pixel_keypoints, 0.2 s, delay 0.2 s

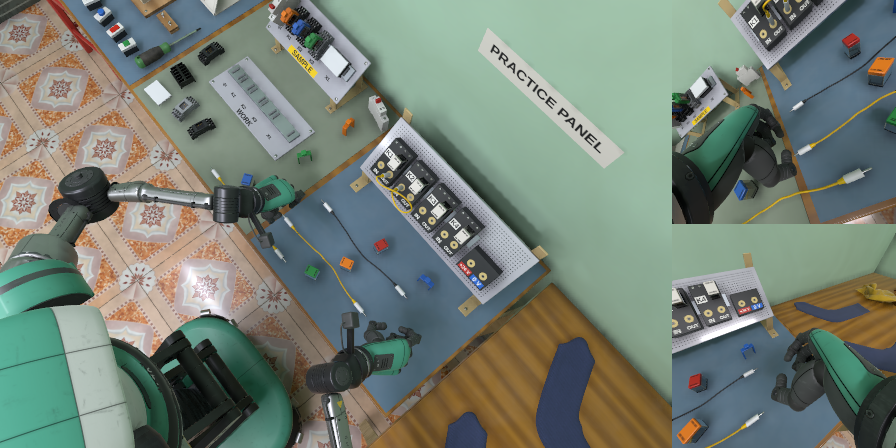R 115 209 989, 12 -28 95, 98 18 -7, 11, tips 18 28 106, 18 66 108, 7 44 74, -10 40 66, -22 39 60. L -119 -30 1136, 1 31 95, -78 60 -18, 11, tips 18 -28 106, 18 -65 107, 7 -44 74, -10 -40 66, -21 -39 59. Base. Camera 1125, 0 -30 -95

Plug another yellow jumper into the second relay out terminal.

R554698499546648500564654499t500500500m500500500r500500499l500500500 L442452503444485503453475502t500500500i500500500m500500500r500500500l500500500 B500500500
